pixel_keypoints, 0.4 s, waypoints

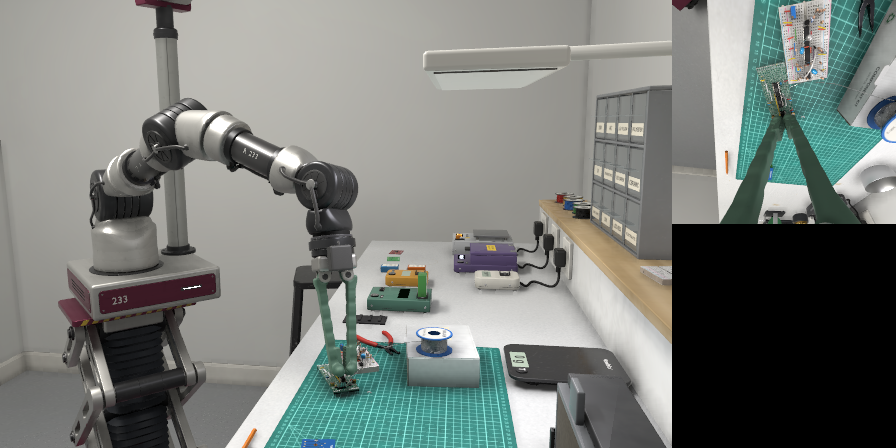R 10 203 875, 9 99 -10, 96 -6 27, 0. Camera 390, -2 -99 -17

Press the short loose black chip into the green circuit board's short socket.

R500591501500714502513712502
